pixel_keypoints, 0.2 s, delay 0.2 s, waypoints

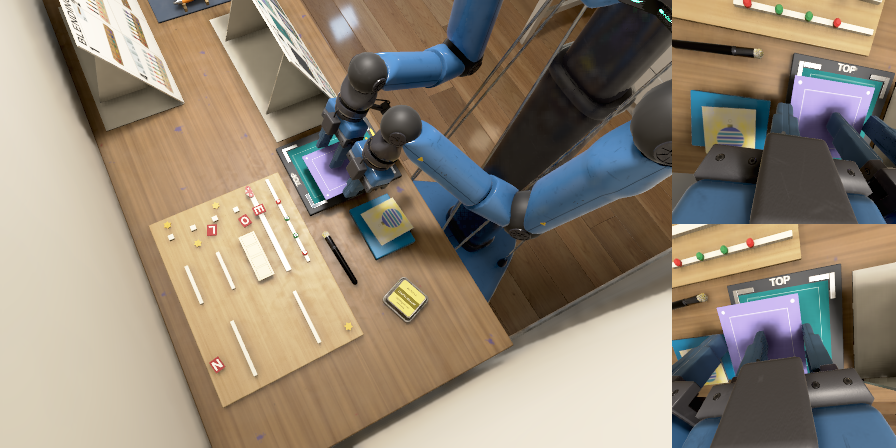R -14 -160 1104, -33 57 75, -49 -79 38, 51. L 33 -73 1072, -38 47 79, -43 -85 30, 0. Base. Camera 1022, 6 -39 -92

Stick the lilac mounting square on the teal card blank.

R504328518494403517479372515 L528395520502433519507449518 B499501500
